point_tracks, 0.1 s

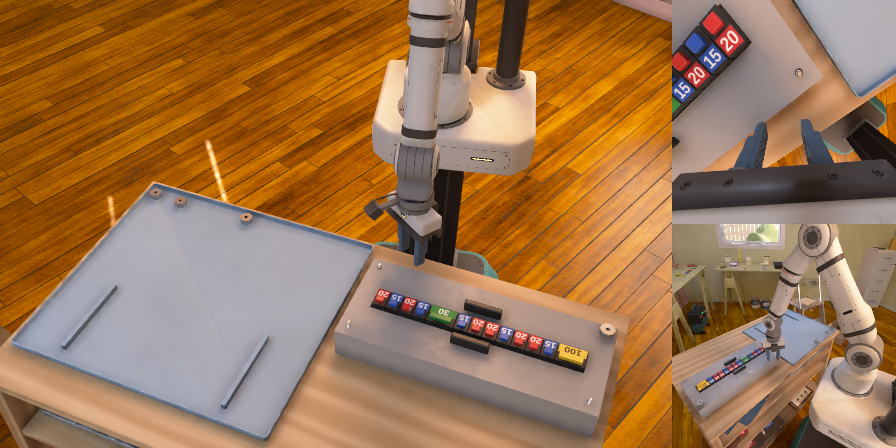R 146 53 1565, 2 73 68, -53 -57 63, 38. Base. Camera 2003, -2 -73 -68
0: (413.3, 203.9, 1.483)
1: (419.7, 259.6, 1.546)
2: (401.8, 241.8, 1.583)
base: (0.000, 0.000, 0.000)

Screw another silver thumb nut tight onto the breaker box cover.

0: (382.4, 194.2, 1.509)
1: (391.7, 248.1, 1.575)
2: (370.3, 233.2, 1.607)
